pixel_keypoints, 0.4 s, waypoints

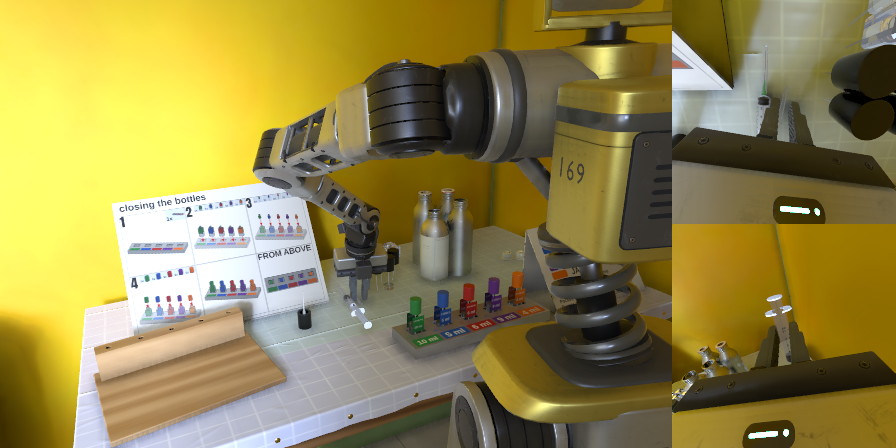R 546 -146 1149, -11 -29 95, 99 -7 9, 15. L 53 161 1177, 0 85 53, 98 -10 16, 14. Base. Camera 1293, -4 -95 -31

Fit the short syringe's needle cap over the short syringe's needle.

R773417500736402500745402499 L523541501529603501515606501 B500500500
